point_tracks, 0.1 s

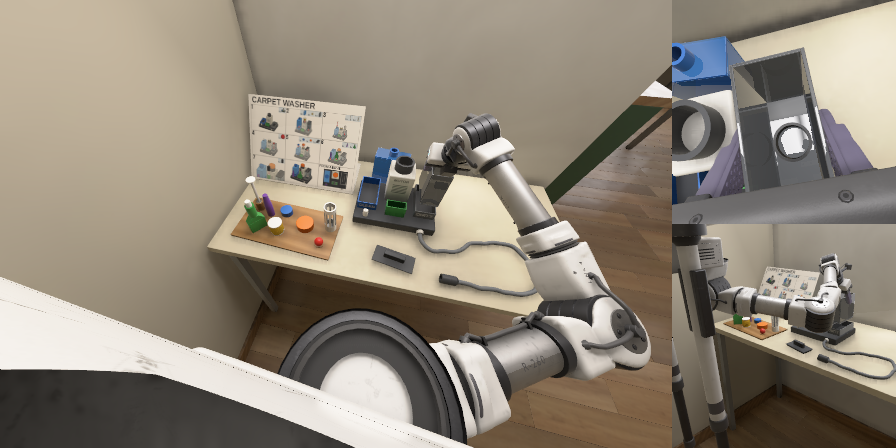R 305 -166 667, 13 4 99, 97 18 -13, 58. Base. Camera 1380, 0 -60 -80
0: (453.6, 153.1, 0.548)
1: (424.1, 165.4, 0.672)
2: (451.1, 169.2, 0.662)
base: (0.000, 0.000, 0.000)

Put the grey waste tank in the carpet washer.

0: (451.6, 157.5, 0.557)
1: (423.8, 169.0, 0.681)
2: (448.7, 172.5, 0.671)
